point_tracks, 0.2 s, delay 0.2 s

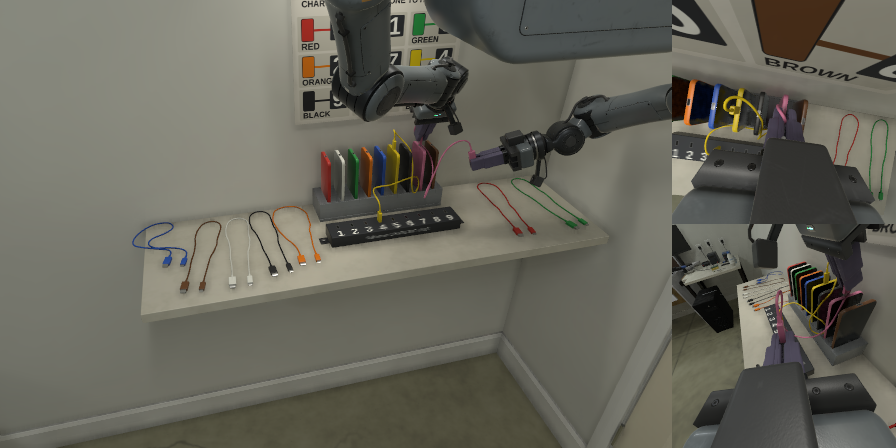R 332 -147 1213, -95 25 16, -1 -55 83, 7. L 219 -231 1309, -14 45 88, 96 -14 23, 6. Base. Camera 1514, 1 -83 -56
0: (525.4, 147.5, 1.194)
1: (475.7, 164.0, 1.202)
2: (473.0, 158.9, 1.224)
10: (435.1, 102.2, 1.203)
11: (425.0, 132.5, 1.312)
12: (415.5, 133.5, 1.306)
base: (0.000, 0.000, 0.000)

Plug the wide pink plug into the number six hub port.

0: (525.4, 147.6, 1.194)
1: (475.3, 163.4, 1.205)
2: (473.3, 159.6, 1.221)
10: (434.1, 103.1, 1.206)
11: (423.0, 133.4, 1.314)
12: (415.8, 134.1, 1.310)
